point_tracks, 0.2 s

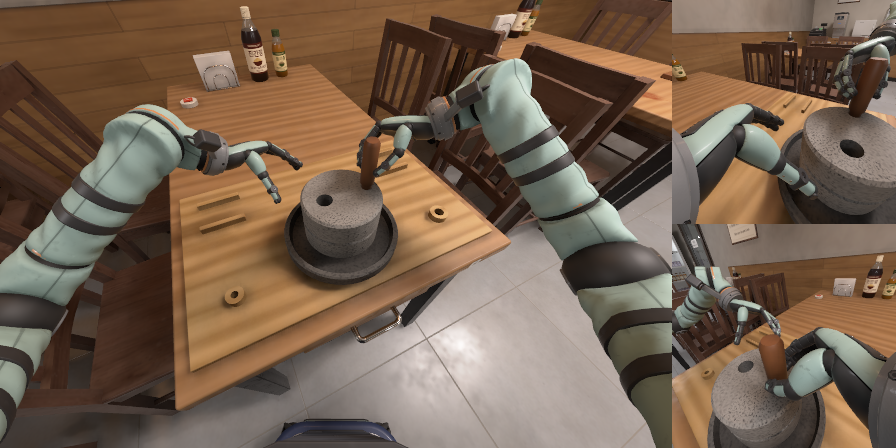R 59 -102 402, -55 81 18, -68 -56 47, 22, tips 13 20 104, 17 55 106, 4 55 105. L -92 -83 435, 67 59 45, -26 76 -60, 81, tips 13 11 103, 18 -89 104, 4 -90 105. Base. Head 0 31. Camera 442, 0 -62 -78
0: (410.8, 102.1, 0.380)
1: (378.0, 170.0, 0.392)
2: (359.9, 159.2, 0.412)
3: (0.013, 0.020, 0.104)
4: (0.017, 0.055, 0.106)
5: (0.004, 0.055, 0.105)
10: (230.8, 130.1, 0.381)
11: (275.3, 197.4, 0.405)
12: (296.1, 163.0, 0.465)
13: (0.013, 0.011, 0.103)
14: (0.018, -0.089, 0.104)
15: (0.004, -0.090, 0.105)
base: (0.000, 0.000, 0.000)
head: (0.001, 0.543)

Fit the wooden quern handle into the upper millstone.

0: (410.8, 102.2, 0.380)
1: (378.5, 170.4, 0.391)
2: (359.5, 159.1, 0.412)
3: (0.013, 0.019, 0.104)
4: (0.017, 0.057, 0.106)
5: (0.004, 0.057, 0.105)
10: (230.8, 130.0, 0.381)
11: (275.3, 197.4, 0.405)
12: (296.1, 162.9, 0.465)
13: (0.013, 0.010, 0.103)
14: (0.018, -0.089, 0.105)
